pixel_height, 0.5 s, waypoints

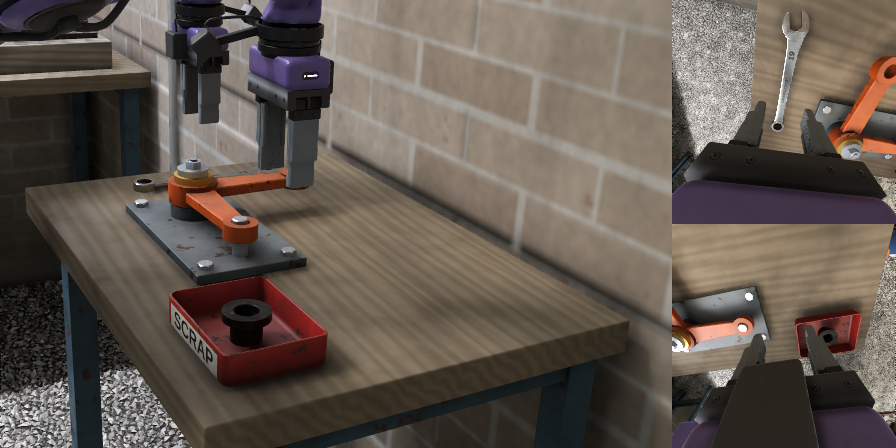R -40 302 963, 0 100 0, 49 0 -87, 58. L -180 339 1335, 0 100 0, 50 0 -86, 50. Base. Camera 450, 2 35 93, 100 -5 0

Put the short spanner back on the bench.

R284165148 L191090139500500501500
